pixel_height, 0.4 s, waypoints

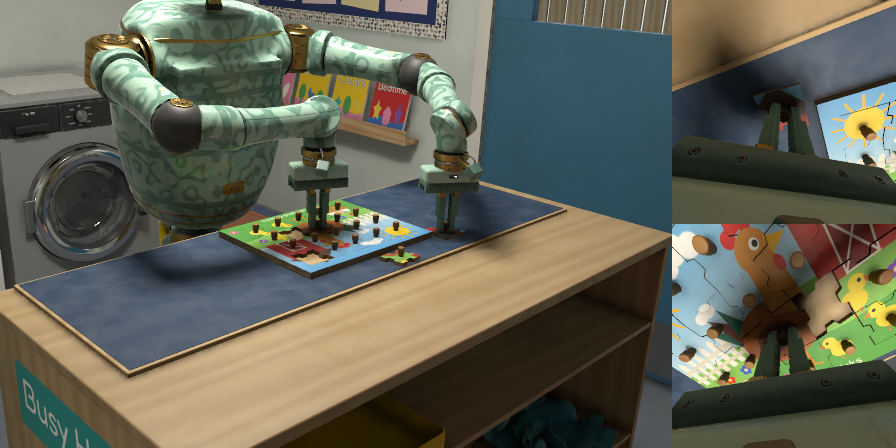R -23 523 1480, 0 100 0, -94 0 -33, 12. L 239 529 1500, 0 100 -1, -98 0 -20, 12. Base. Camera 560, 1 34 94, 100 -3 0

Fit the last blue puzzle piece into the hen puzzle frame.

R316220037500500500517 L444223031500500500488
